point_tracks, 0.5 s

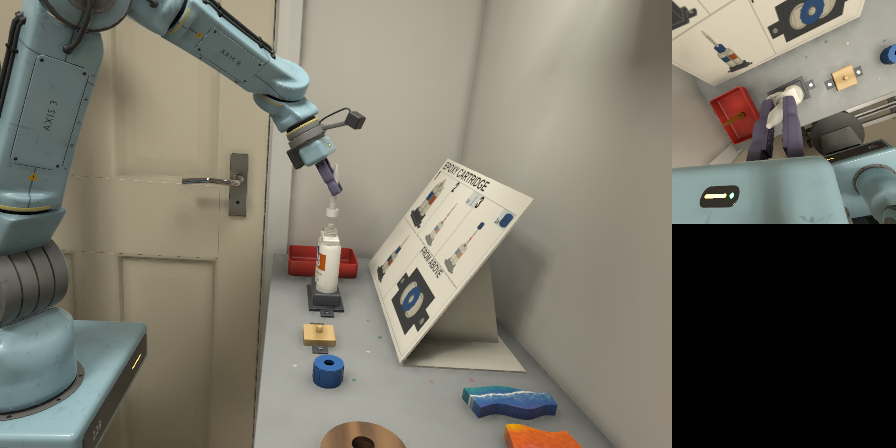R -3 -64 817, 47 87 15, -15 25 -96, 10. Camera 1222, 9 -96 -26
0: (300.6, 125.0, 0.799)
1: (334.8, 185.1, 0.832)
2: (332.1, 188.1, 0.803)

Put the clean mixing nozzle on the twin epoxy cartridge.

0: (300.6, 130.1, 0.810)
1: (333.9, 189.6, 0.838)
2: (332.1, 191.7, 0.819)
